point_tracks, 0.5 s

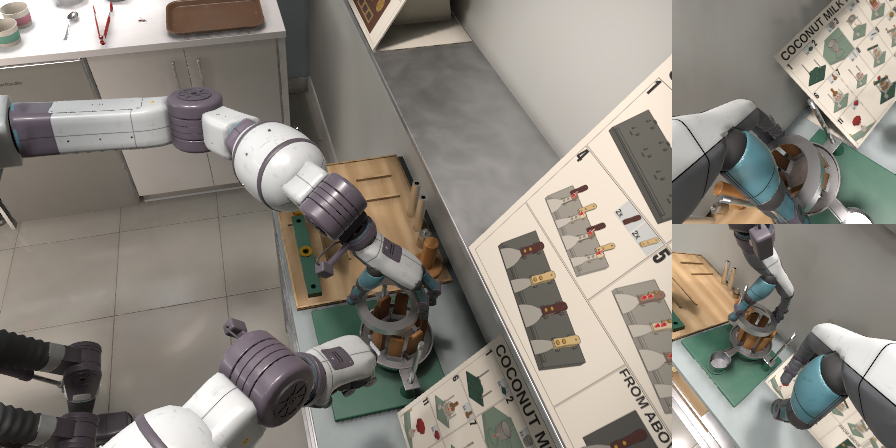R 5 258 814, -1 65 76, 84 -40 36, 13, tips 21 34 153, 23 82 155, 9 54 93. L 100 147 981, -3 65 76, -99 -13 7, 114, tips 22 11 153, 30 -123 155, 6 -124 155. Base. Camera 1027, 2 -65 -76
0: (339.6, 353.3, 0.723)
1: (328.9, 394.8, 0.808)
2: (346.9, 383.8, 0.820)
3: (0.021, 0.034, 0.153)
4: (0.023, 0.082, 0.155)
5: (0.009, 0.054, 0.093)
10: (396.3, 263.8, 0.890)
11: (353.1, 296.9, 0.985)
12: (424.4, 306.9, 0.976)
13: (0.022, 0.011, 0.153)
14: (0.030, -0.123, 0.155)
15: (0.006, -0.124, 0.155)
base: (0.000, 0.000, 0.000)

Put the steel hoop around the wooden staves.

0: (338.8, 352.8, 0.723)
1: (328.2, 394.3, 0.808)
2: (346.3, 383.3, 0.820)
3: (0.021, 0.035, 0.153)
4: (0.023, 0.083, 0.155)
10: (408.2, 271.4, 0.895)
11: (368.8, 304.6, 0.991)
12: (432.1, 312.2, 0.982)
13: (0.022, -0.005, 0.156)
14: (0.029, -0.115, 0.156)
15: (0.006, -0.117, 0.155)
